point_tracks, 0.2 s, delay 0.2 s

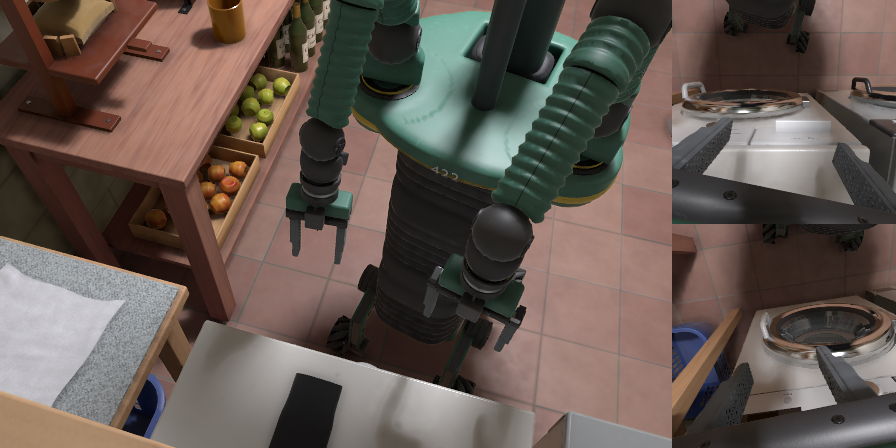R -35 53 1116, -5 73 69, 98 18 -11, 70. L 206 161 940, 0 58 82, 87 40 -29, 110. Base. Camera 1831, 0 -58 -82
0: (318.4, 203.6, 1.034)
1: (293.4, 246.7, 1.121)
2: (339.6, 255.3, 1.111)
10: (478.7, 287.0, 0.842)
11: (502.5, 342.3, 0.921)
12: (426.7, 305.4, 0.959)
base: (0.000, 0.000, 0.000)

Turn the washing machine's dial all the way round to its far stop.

0: (328.7, 220.9, 1.064)
1: (300.1, 272.2, 1.125)
2: (346.8, 273.8, 1.134)
10: (478.5, 286.8, 0.842)
11: (502.3, 342.2, 0.922)
12: (426.6, 305.3, 0.959)
